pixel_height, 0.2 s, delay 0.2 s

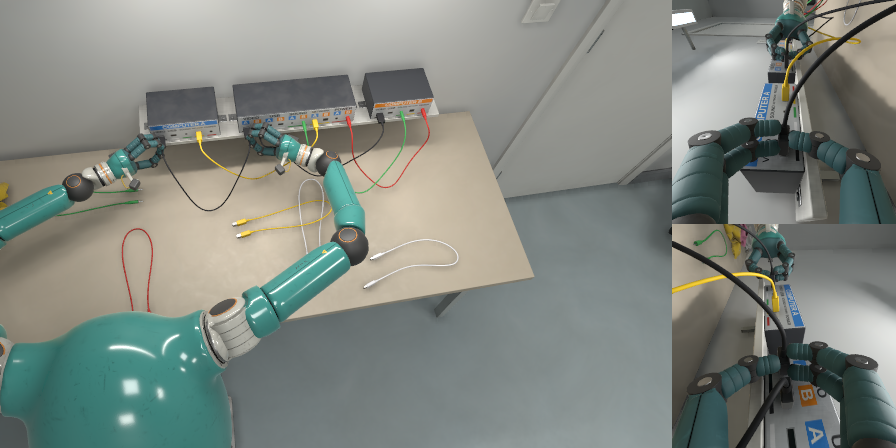R -129 1152 838, -96 -10 27, 10 -99 -3, 5, tips 0 -12 130, 12 10 132, -12 11 130. L -349 1153 792, 80 -2 60, 0 100 3, 5, tips 0 11 130, 12 -11 131, -12 -11 131. Base. Camera 1347, 9 89 45, 100 -10 0

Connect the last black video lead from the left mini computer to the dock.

R246133195500500500495t500524479i500477483m500479486 L161141194500500500495t500475479i500521485m500521486
